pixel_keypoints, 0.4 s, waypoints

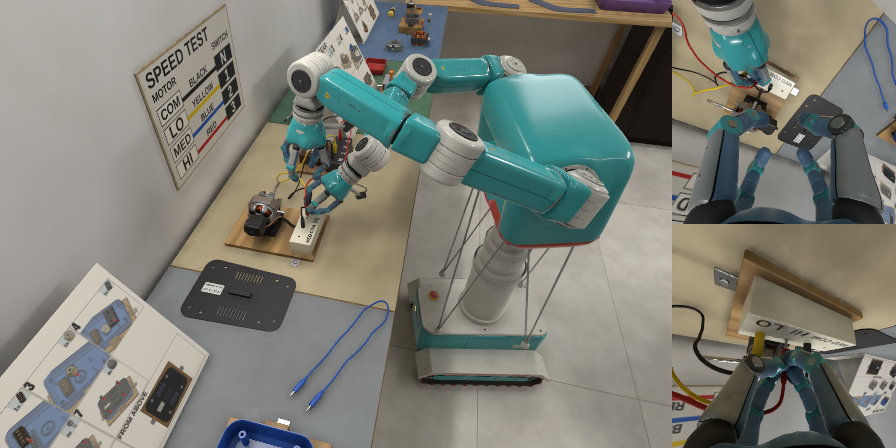R -65 -42 1080, -70 60 38, -27 26 -93, 0, tips 0 -1 120, 7 0 123, 0 13 121, -11 0 122. L -70 -118 905, -12 73 68, 86 42 -30, 47, tips 0 30 123, 30 0 123, 0 -31 123, -30 0 123. Base. Camera 823, -1 -70 -71

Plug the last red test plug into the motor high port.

R507424491475469489473471495t500511492i477500483m500481488r521500487 L471345500479426501456410499t500500500i500500500m500500501r500500500 B500500501
